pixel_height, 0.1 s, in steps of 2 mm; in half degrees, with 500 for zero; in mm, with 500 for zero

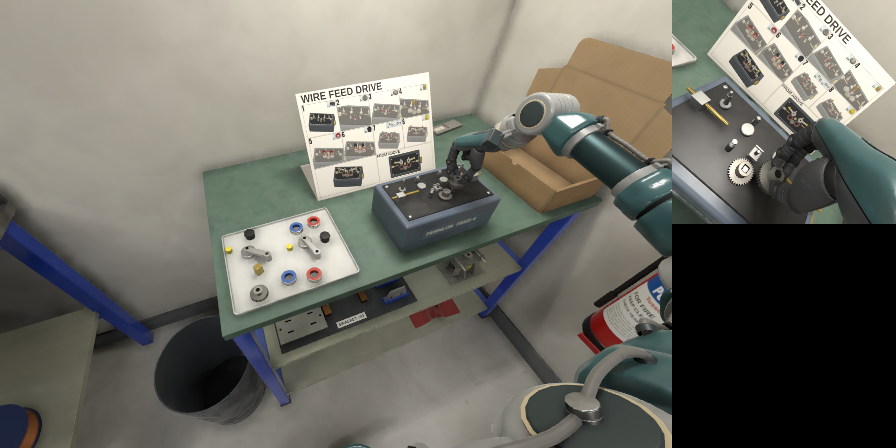R 299 433 553, 0 100 -1, -52 1 85, 10, tips 15 32 125, 24 59 126, 7 56 126, -10 43 56, -22 42 51. Camera 1441, 0 74 67, 100 0 0

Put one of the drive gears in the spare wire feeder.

R457176502500500500490t502513497i498490496m500497499r500499500l500500500
